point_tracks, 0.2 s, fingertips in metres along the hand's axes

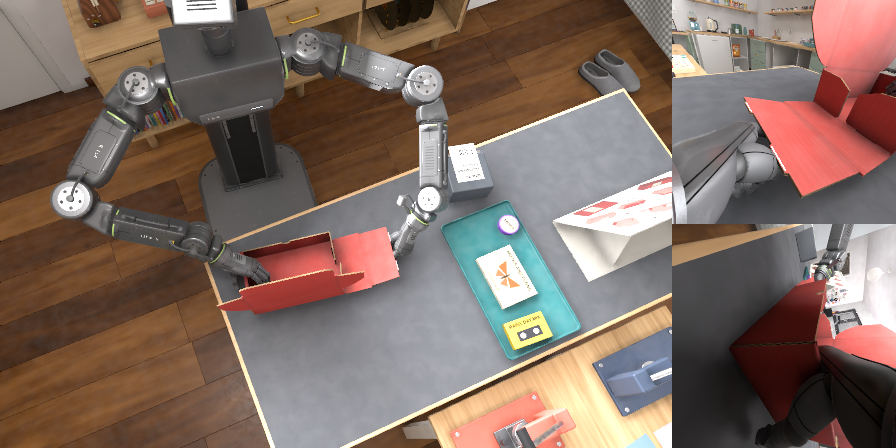R -224 160 1451, 11 81 57, 99 -14 1, 63, tips 13 2 104, 17 79 106, 3 76 105, -10 75 102, -23 75 91. L 123 65 1514, -72 21 66, -3 -96 28, 0, tips 27 -66 80, 24 -93 102, 4 -34 54, -8 -32 49, -19 -31 46. Base. Camera 1440, 3 -36 -93
0: (240.9, 247.9, 1.383)
1: (234.6, 285.9, 1.451)
2: (265.9, 281.5, 1.452)
3 thumb: (0.013, 0.002, 0.104)
4 index: (0.017, 0.079, 0.106)
5 middle: (0.003, 0.076, 0.105)
6 ring: (-0.010, 0.075, 0.102)
7 little: (-0.023, 0.075, 0.091)
10: (415.1, 238.2, 1.435)
11: (379.4, 243.2, 1.517)
12: (379.8, 250.2, 1.512)
13 thumb: (0.027, -0.066, 0.080)
14 index: (0.024, -0.093, 0.102)
15 middle: (0.004, -0.034, 0.054)
16 ring: (-0.008, -0.032, 0.049)
17 little: (-0.019, -0.031, 0.046)
base: (0.000, 0.000, 0.000)

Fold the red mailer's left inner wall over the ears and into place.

0: (240.0, 245.1, 1.365)
1: (233.5, 283.7, 1.433)
2: (265.7, 279.2, 1.434)
3 thumb: (0.013, 0.000, 0.104)
4 index: (0.017, 0.079, 0.105)
5 middle: (0.003, 0.077, 0.105)
6 ring: (-0.010, 0.078, 0.102)
7 little: (-0.023, 0.076, 0.091)
10: (415.1, 238.3, 1.435)
11: (379.5, 243.3, 1.517)
12: (379.8, 250.3, 1.512)
13 thumb: (0.028, -0.065, 0.079)
14 index: (0.025, -0.093, 0.102)
17 little: (-0.018, -0.032, 0.046)
